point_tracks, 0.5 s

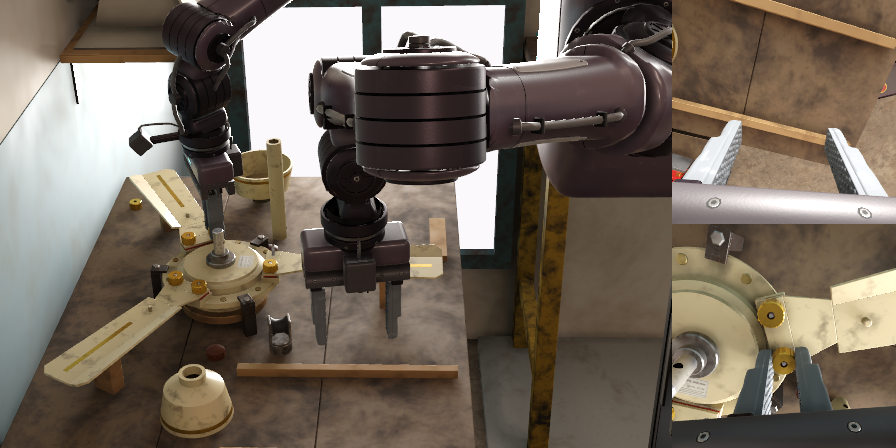R -171 2 1560, 4 86 51, -32 -47 82, 18. L 23 115 1225, 3 86 51, 99 -9 9, 67. Base. Camera 861, -3 -86 -50
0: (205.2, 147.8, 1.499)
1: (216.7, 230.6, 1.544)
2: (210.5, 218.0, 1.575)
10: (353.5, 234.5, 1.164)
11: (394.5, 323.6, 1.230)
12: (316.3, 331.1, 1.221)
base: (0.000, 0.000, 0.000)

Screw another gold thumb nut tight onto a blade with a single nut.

0: (205.2, 148.0, 1.498)
1: (206.1, 228.8, 1.549)
2: (221.0, 220.1, 1.568)
10: (353.5, 234.4, 1.165)
11: (394.5, 323.6, 1.230)
12: (316.3, 331.1, 1.222)
